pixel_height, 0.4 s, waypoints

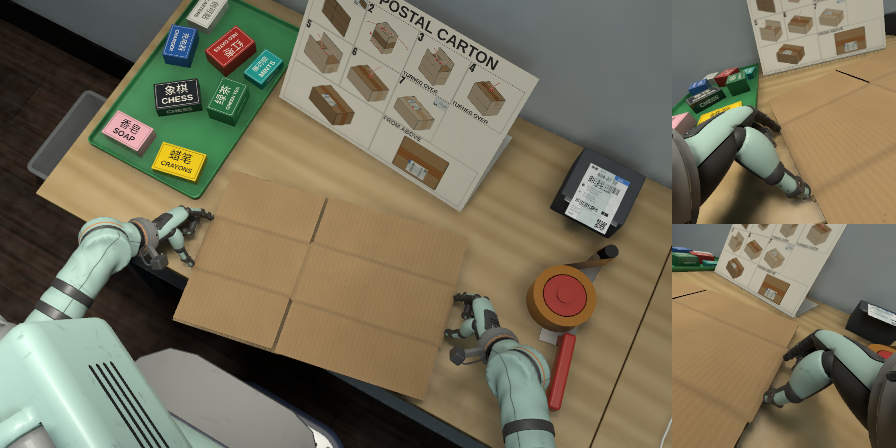R 216 1212 289, -48 86 16, 31 0 95, 32, tips 8 11 105, 10 75 107, 5 37 61. L -226 1232 433, 50 85 -16, -30 0 -95, 56, tips 6 7 103, 9 -85 104, 5 -37 61. Base. Camera 1245, 1 94 35, 100 -1 0

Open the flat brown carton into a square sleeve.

R445303089494499482477t505510499i504483498m500500500 L203239012499501496456t506471502i505529502m500500496 B500500500
